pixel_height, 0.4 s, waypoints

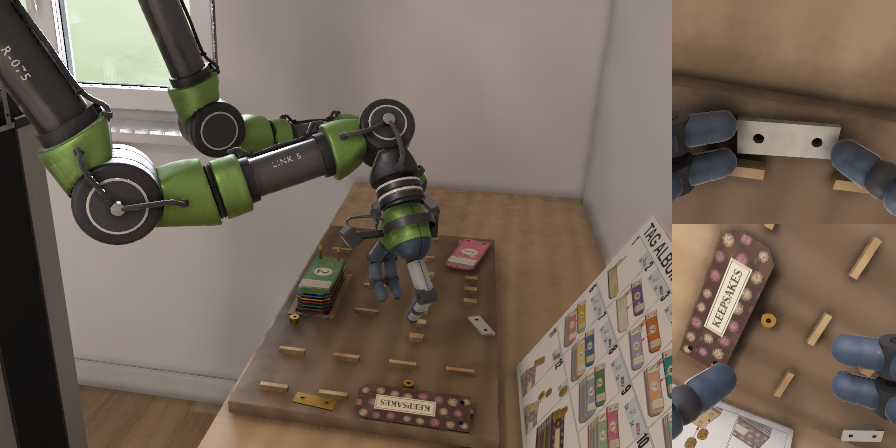R 92 441 799, 0 100 0, -36 0 93, 50, tips 0 -35 131, 12 33 132, -12 33 133. L 152 555 1349, 2 100 -1, 99 -2 -12, 50, tips 0 34 131, 12 -33 132, -12 -33 132. Base. Camera 583, 0 37 93, 100 -1 0

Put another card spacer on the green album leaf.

R399308141500500500499t500500500i500500501m500500501 L402234022500500500495t500496499i500504499m500504498 B500500500
